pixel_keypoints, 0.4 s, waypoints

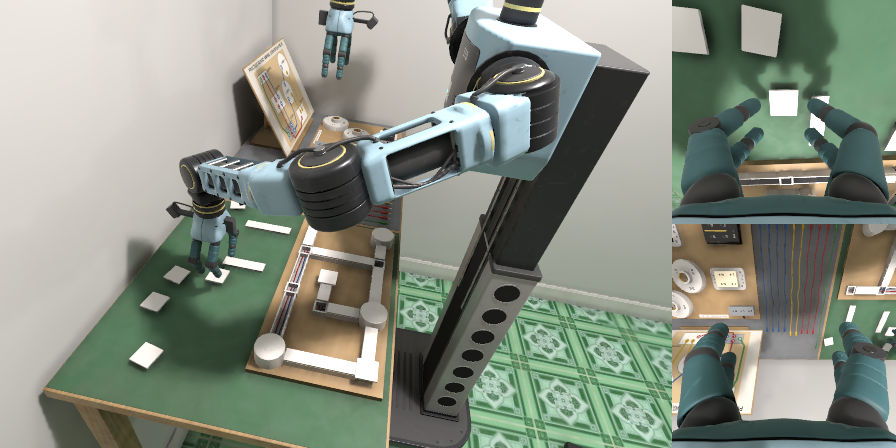R 0 -414 1009, -10 78 61, -15 60 -79, 112, tips 19 -66 131, 19 66 131, -19 66 131, -19 -66 131. L -256 77 828, -10 78 62, 22 -59 78, 48, tips 19 32 131, 19 -32 131, -19 -32 131, -19 32 131. Base. Camera 658, 10 -78 -62

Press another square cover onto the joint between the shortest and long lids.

R504187500 L375488503388537505372571499t500500500i500499500m500499500r500500500 B500500500
